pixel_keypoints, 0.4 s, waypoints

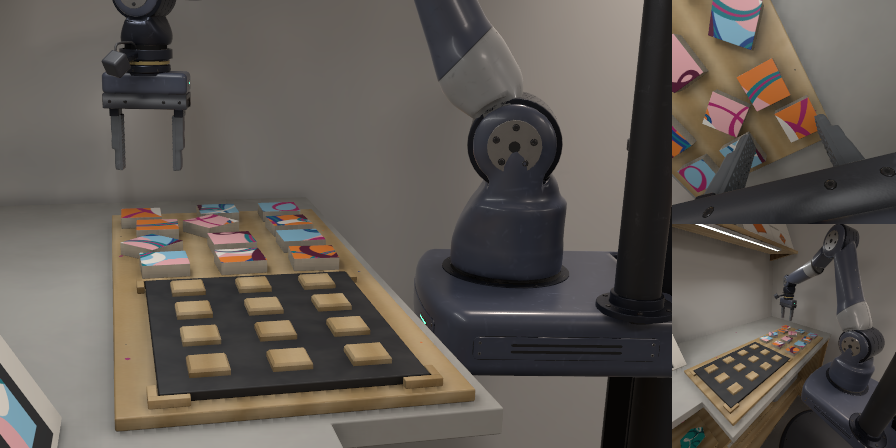R -256 -87 1253, -2 97 24, -100 -1 -3, 67. Camera 338, 2 -97 -25

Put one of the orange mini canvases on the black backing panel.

R301314523335441529272443516
